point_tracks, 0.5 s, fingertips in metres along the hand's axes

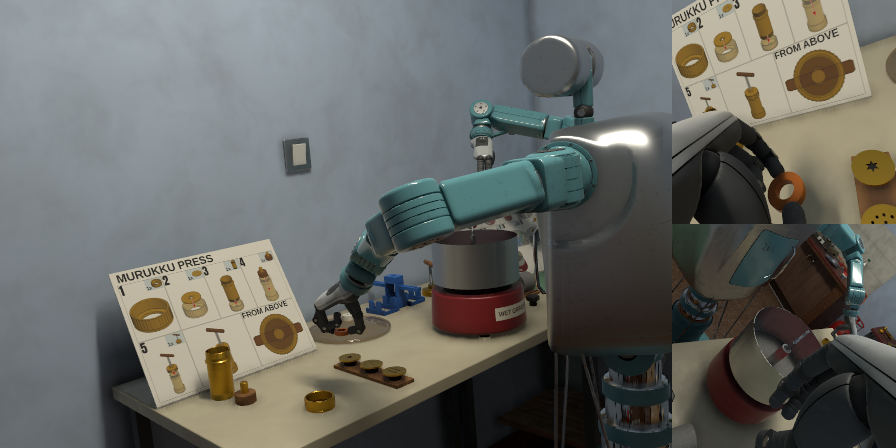R 423 -109 1909, 10 99 14, -32 16 -93, 22, tips 15 28 124, 21 65 125, 4 65 125. L 12 228 1398, 18 91 37, 93 -4 -37, 16, tips 17 -25 107, 18 -67 108, 6 -45 65. Base. Camera 528, -10 -99 -14
0: (483.5, 140.9, 1.892)
1: (487.3, 183.2, 1.928)
2: (485.6, 184.8, 1.889)
3 thumb: (0.015, 0.028, 0.124)
4 index: (0.021, 0.065, 0.125)
5 middle: (0.004, 0.065, 0.125)
10: (329.9, 283.1, 1.354)
11: (349.1, 334.8, 1.392)
12: (332.8, 334.3, 1.405)
13 thumb: (0.017, -0.025, 0.107)
14 index: (0.018, -0.067, 0.108)
15 middle: (0.006, -0.045, 0.065)
base: (0.000, 0.000, 0.000)

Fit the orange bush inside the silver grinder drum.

0: (483.5, 140.9, 1.892)
1: (487.3, 183.1, 1.928)
2: (485.5, 184.8, 1.889)
4 index: (0.022, 0.066, 0.125)
10: (362.6, 250.5, 1.445)
11: (380.6, 300.1, 1.480)
12: (367.1, 299.4, 1.496)
13 thumb: (0.017, -0.027, 0.106)
14 index: (0.018, -0.063, 0.106)
15 middle: (0.006, -0.044, 0.066)
